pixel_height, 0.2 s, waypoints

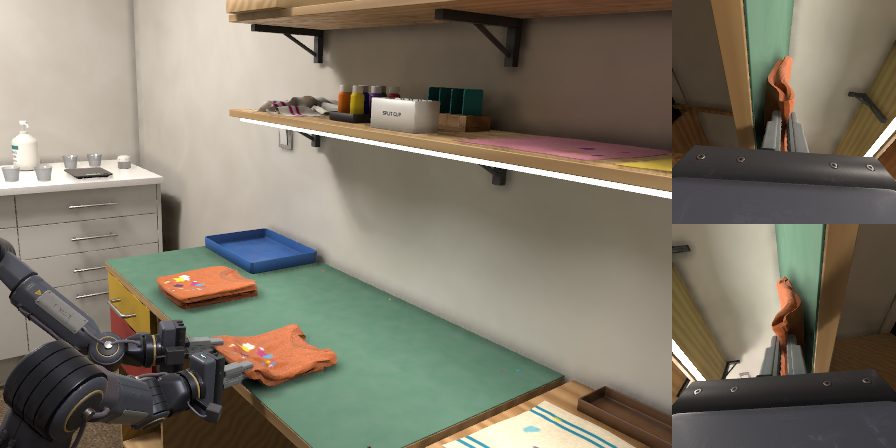R -158 579 1095, 66 8 75, -7 100 -5, 7. L -235 579 1199, 91 9 41, 7 -100 5, 7. Base. Camera 615, 1 24 97, 100 -4 0

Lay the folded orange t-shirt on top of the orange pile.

R245368037500500500499 L216344037500500500498 B500500500
